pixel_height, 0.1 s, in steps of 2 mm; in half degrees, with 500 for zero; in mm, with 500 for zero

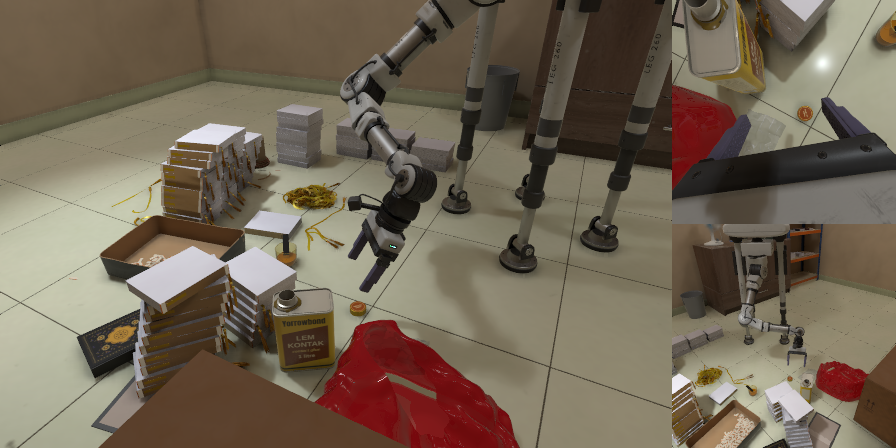R 38 562 749, -48 88 -5, -19 -5 98, 100. Camera 720, -1 51 86, 100 2 0

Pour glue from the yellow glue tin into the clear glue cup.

R358275085497504518500
